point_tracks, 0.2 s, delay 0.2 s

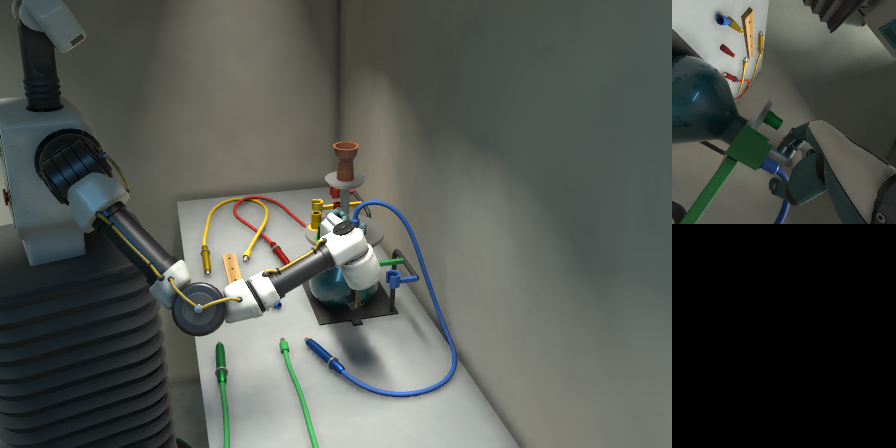R 34 1 1511, 42 -38 82, -91 -23 36, 37, tips 15 21 125, 24 72 125, 6 72 125, -10 41 65, -22 40 57. Base. Camera 922, 1 -90 -44
0: (327.2, 244.9, 1.412)
1: (361.6, 226.2, 1.501)
2: (338.7, 220.5, 1.521)
3: (0.015, 0.021, 0.125)
4: (0.024, 0.072, 0.125)
5: (0.006, 0.072, 0.125)
6: (-0.010, 0.041, 0.065)
7: (-0.022, 0.040, 0.057)
base: (0.000, 0.000, 0.000)

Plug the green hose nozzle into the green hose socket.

0: (310.2, 235.2, 1.367)
1: (345.4, 231.3, 1.466)
2: (323.9, 223.5, 1.485)
3: (0.015, 0.022, 0.124)
5: (0.007, 0.071, 0.125)
6: (-0.010, 0.041, 0.066)
7: (-0.022, 0.040, 0.058)
